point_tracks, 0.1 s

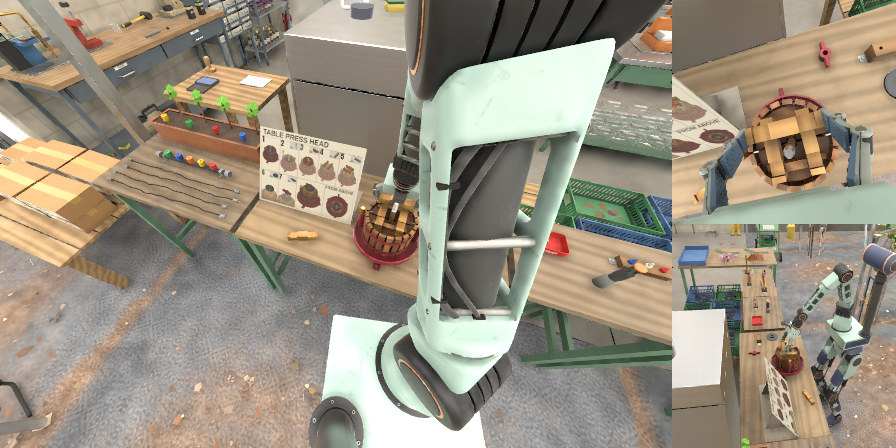R 197 -76 724, 14 21 97, 94 29 -20, 113. Base. Camera 1540, 0 -57 -82
0: (401.3, 186.0, 0.608)
1: (376.0, 194.1, 0.737)
2: (416.7, 205.2, 0.711)
base: (0.000, 0.000, 0.000)

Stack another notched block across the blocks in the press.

0: (401.4, 186.4, 0.609)
1: (377.4, 194.9, 0.738)
2: (415.2, 205.0, 0.714)
